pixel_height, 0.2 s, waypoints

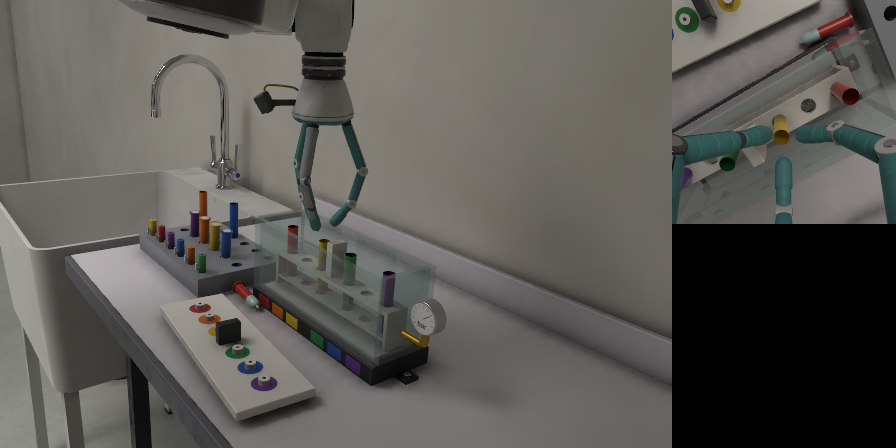R -8 246 795, 3 100 3, 37 -4 93, 24, tips 0 -18 200, 16 9 199, -16 9 199. Base. Camera 411, 2 30 95, 100 -5 0

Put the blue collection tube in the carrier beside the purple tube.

R303197184499499501499t500500500i500500500m500500500 B500500500
